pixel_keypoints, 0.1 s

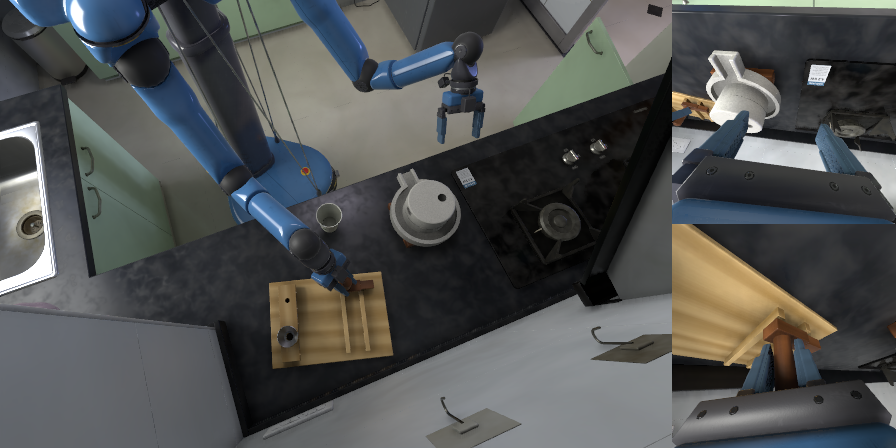R 33 175 968, 48 57 67, 56 -79 27, 29. L 351 -253 978, 10 83 55, 98 -18 8, 94. Base. Camera 1036, 0 -32 -95

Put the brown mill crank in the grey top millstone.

R489560497507598499514582495 B500500500
